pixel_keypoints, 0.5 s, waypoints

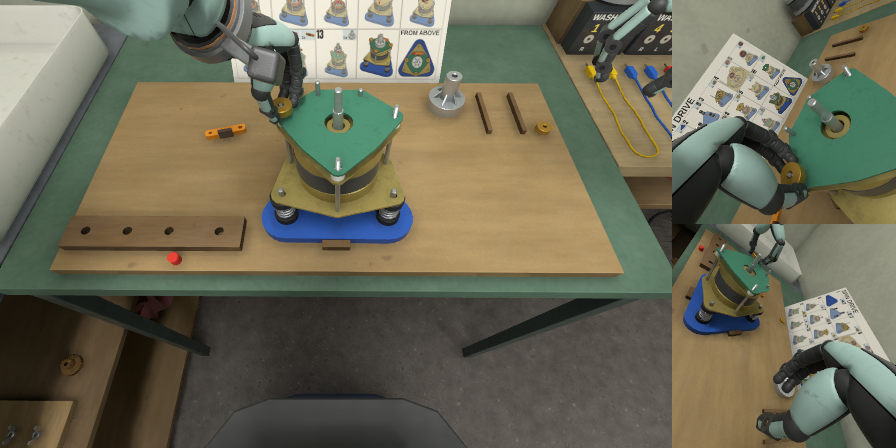R 302 -151 330, 0 48 88, -81 -51 28, 33, tips 12 17 104, 20 62 105, 5 62 105. L -62 -136 366, -1 49 87, -41 79 -45, 18, tips 13 -23 104, 20 -53 105, 5 -53 105. Base. Head 0 46. Camera 1239, 0 -49 -87

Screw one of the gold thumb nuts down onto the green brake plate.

R894099499817293501767267497t500500500i500500500 L424146504435322527455321480t501482494i498508497m500510496 B500500500
